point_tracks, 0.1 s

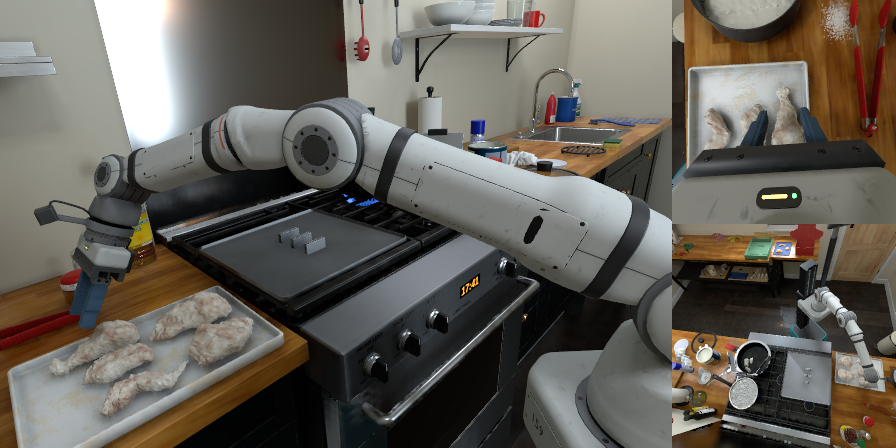R -404 143 640, -30 95 -1, -69 -21 69, 47. Base. Camera 1331, -7 -93 -35
0: (104.7, 240.9, 0.640)
1: (87.7, 320.5, 0.617)
2: (77.1, 305.2, 0.663)
base: (0.000, 0.000, 0.000)

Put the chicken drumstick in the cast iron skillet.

0: (104.8, 240.5, 0.640)
1: (87.6, 320.0, 0.616)
2: (77.1, 304.7, 0.662)
